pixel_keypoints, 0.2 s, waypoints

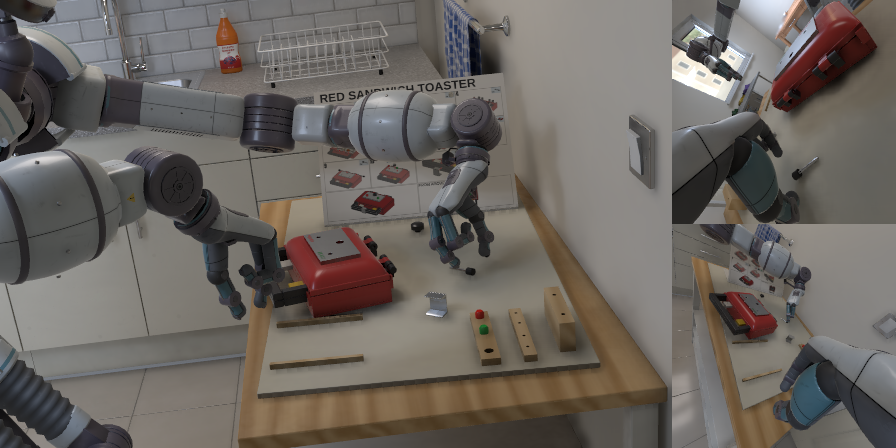R -124 111 1378, 11 93 35, 75 -31 59, 7, tips 22 39 153, 24 78 155, 8 54 93. L 244 59 1761, 34 94 0, 73 -27 62, 39, tips 22 -17 149, 22 -97 146, 9 -55 93. Base. Camera 754, -11 -93 -35

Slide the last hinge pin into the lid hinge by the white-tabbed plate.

R401497500405619499421607501t500500500i500499500m501500499 L612453496640540498623552501t502493485i503508489m500500500 B500500500
